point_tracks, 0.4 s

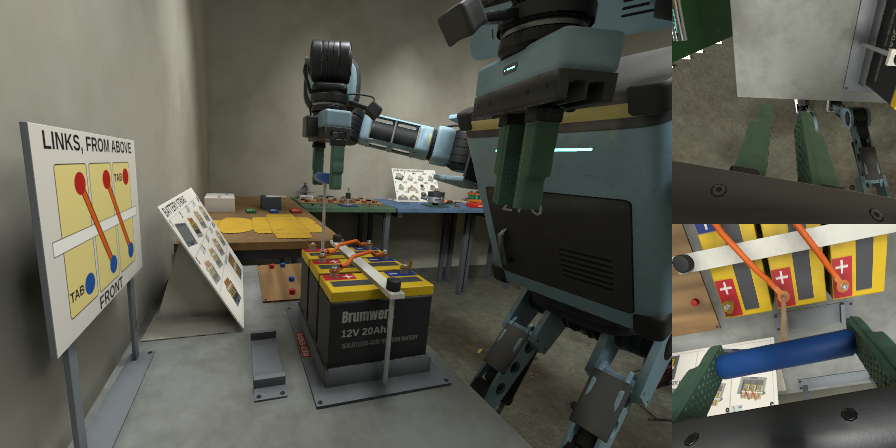R -19 -82 595, -5 98 19, 33 19 -92, 99. L 168 -28 293, -5 98 19, -11 -20 97, 20. Base. Camera 352, 5 -98 -19
0: (327.8, 113.4, 0.573)
1: (316.0, 177.7, 0.650)
2: (335.3, 181.9, 0.540)
10: (537.6, 53.1, 0.269)
11: (502.3, 190.8, 0.312)
12: (530.9, 195.3, 0.273)
base: (0.000, 0.000, 0.000)

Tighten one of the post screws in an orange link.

0: (327.3, 114.5, 0.573)
1: (340.1, 180.2, 0.640)
2: (305.8, 181.2, 0.551)
10: (537.6, 53.2, 0.269)
11: (502.2, 191.0, 0.312)
12: (530.8, 195.5, 0.273)
